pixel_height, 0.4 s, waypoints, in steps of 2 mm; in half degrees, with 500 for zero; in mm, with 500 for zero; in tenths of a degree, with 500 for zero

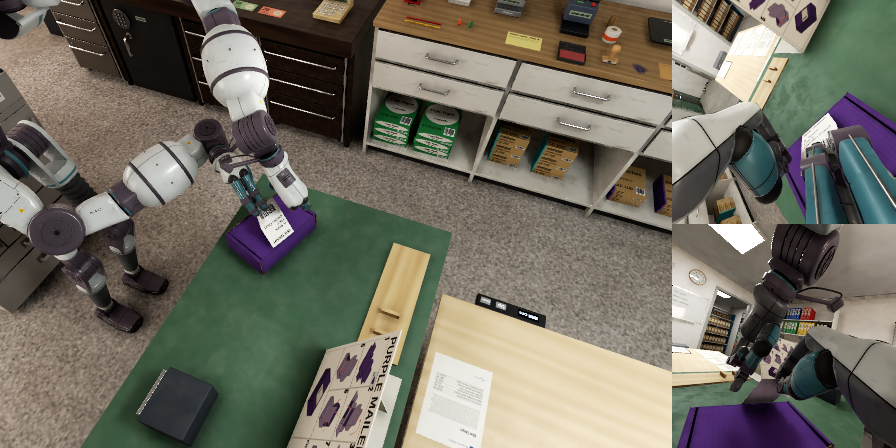R -180 892 710, 53 64 -55, 11 -70 -71, 0, tips 22 54 154, 31 68 155, 5 69 155. L -96 910 732, 2 94 34, -71 -23 67, 0, tips 29 -54 100, 26 -59 153, 8 -54 93. Base. Camera 1879, 2 81 59, 100 -3 0

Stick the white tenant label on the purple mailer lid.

R256207485496500496500t501505499i499493498m500500500 L283211481503467490500t500499500i499498500m500500500 B500500500
